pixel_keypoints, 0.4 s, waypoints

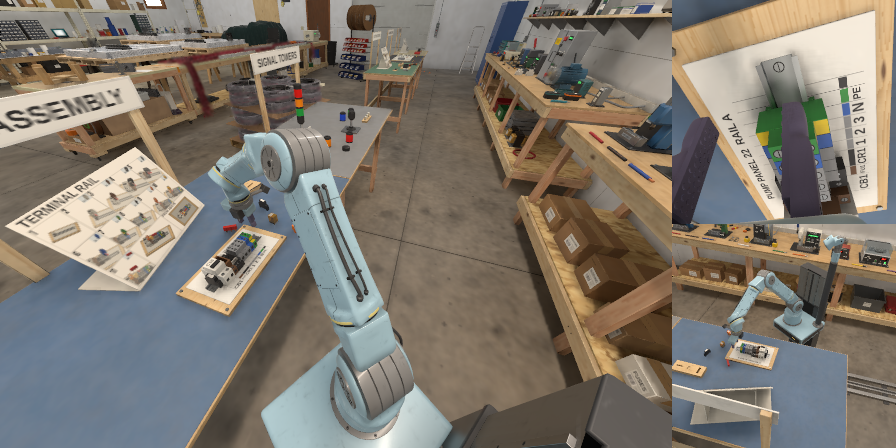R -286 -4 762, 6 68 73, 92 25 -30, 44. Base. Camera 1465, 0 -74 -67

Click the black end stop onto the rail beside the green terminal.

R407432641419456647430464642 B500500500
